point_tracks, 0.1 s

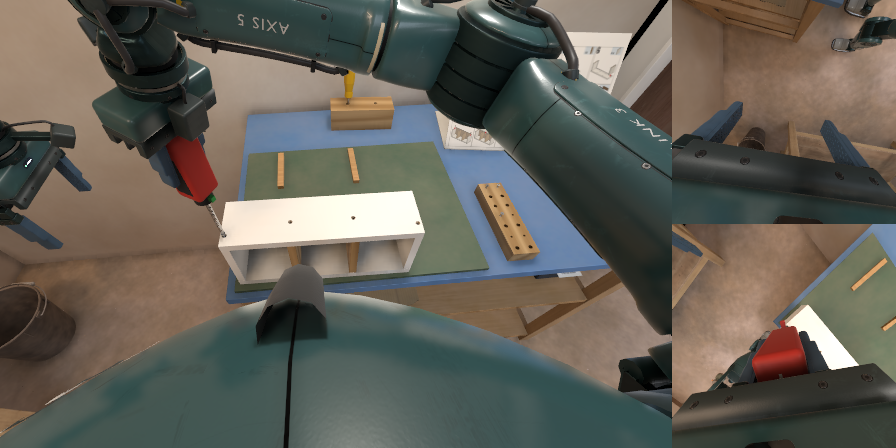R -201 -79 401, -18 51 84, 42 -73 53, 42. L -444 -20 501, 1 58 81, 9 81 -58, 110. Base. Head -6 54. Camera 1402, 0 -59 -81
0: (153.8, 81.7, 0.300)
1: (165.8, 178.8, 0.384)
2: (198.3, 149.4, 0.417)
10: (-0.3, 155.4, 0.403)
11: (47.8, 244.3, 0.463)
12: (81.6, 182.0, 0.538)
base: (0.000, 0.000, 0.000)
head: (-0.102, 0.942)

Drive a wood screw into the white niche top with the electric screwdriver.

0: (159.0, 91.8, 0.310)
1: (172.2, 181.9, 0.397)
2: (199.0, 157.8, 0.425)
10: (0.5, 155.4, 0.405)
11: (48.3, 244.0, 0.465)
12: (82.0, 182.0, 0.540)
head: (-0.101, 0.941)
